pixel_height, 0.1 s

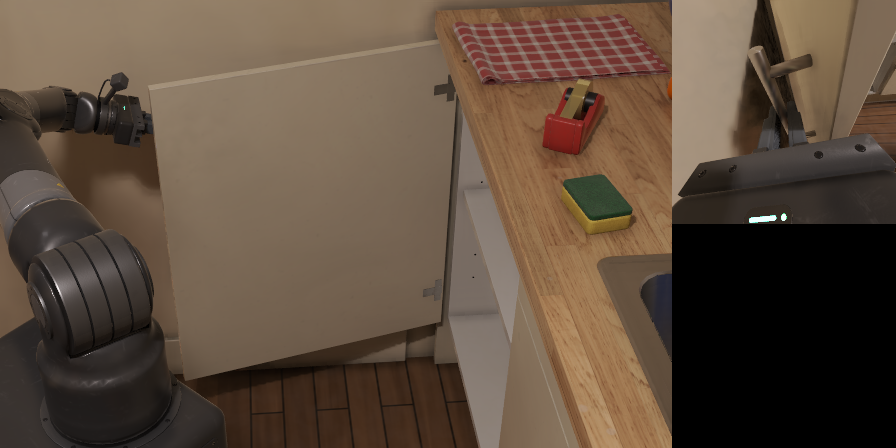R -304 1033 1729, 91 33 24, 25 0 -97, 12. Camera 1260, 0 59 81, 100 1 0

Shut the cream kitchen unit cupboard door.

R178131226500501501496
